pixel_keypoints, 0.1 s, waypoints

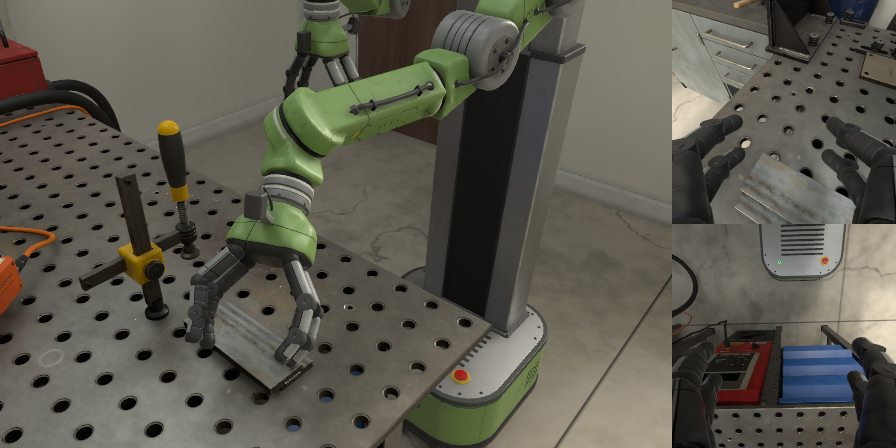R -22 -215 1015, 1 84 54, 74 36 -57, 126, tips 18 -74 147, 18 74 147, -18 74 147, -18 -74 147. L -93 121 580, -23 92 -31, -96 -15 24, 79, tips 18 48 147, 18 -48 146, -18 -48 146, -18 48 146. Camera 488, -1 -84 -54

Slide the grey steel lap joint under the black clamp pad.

R485218500 L439552531366697533456728533t500500500i500500499m500500499r500500499
